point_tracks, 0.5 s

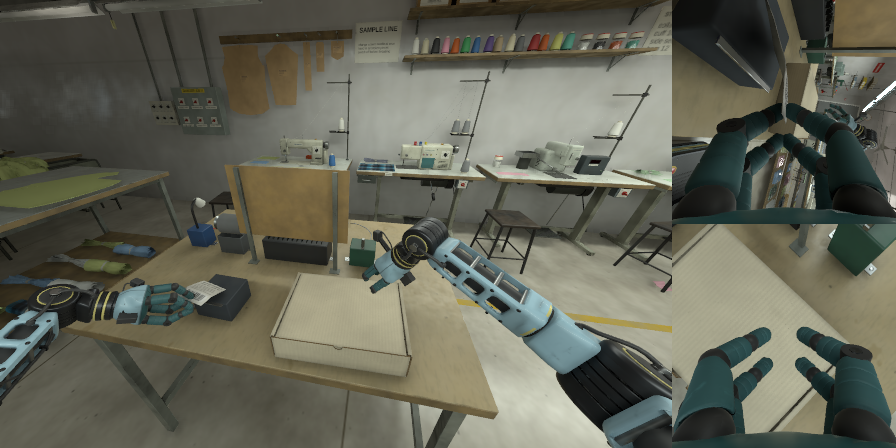R 110 153 608, -29 57 77, 81 -28 52, 24, tips 18 -20 131, 19 20 131, -19 20 131, -19 -20 131. L -377 202 570, 81 17 57, 37 -89 -27, 0, tips 19 7 130, 19 -4 130, -19 -6 131, -19 5 131. Base. Camera 581, 0 -88 -48
0: (397.8, 259.9, 0.516)
1: (369.4, 282.9, 0.596)
2: (381.1, 276.2, 0.619)
3: (0.018, -0.020, 0.131)
4: (0.019, 0.020, 0.131)
5: (-0.019, 0.020, 0.131)
6: (-0.019, -0.020, 0.131)
10: (123.6, 304.1, 0.502)
11: (187.6, 299.4, 0.567)
12: (186.1, 305.6, 0.572)
13: (0.019, 0.007, 0.130)
14: (0.019, -0.004, 0.130)
15: (-0.019, -0.006, 0.131)
16: (-0.019, 0.005, 0.131)
base: (0.000, 0.000, 0.000)

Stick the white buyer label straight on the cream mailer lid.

0: (397.9, 259.9, 0.516)
1: (369.4, 282.9, 0.597)
2: (381.1, 276.1, 0.620)
5: (-0.019, 0.021, 0.132)
10: (122.8, 302.8, 0.500)
11: (187.2, 297.8, 0.565)
12: (185.7, 304.1, 0.570)
13: (0.019, -0.007, 0.123)
14: (0.019, 0.017, 0.118)
15: (-0.019, 0.017, 0.118)
16: (-0.019, -0.018, 0.117)
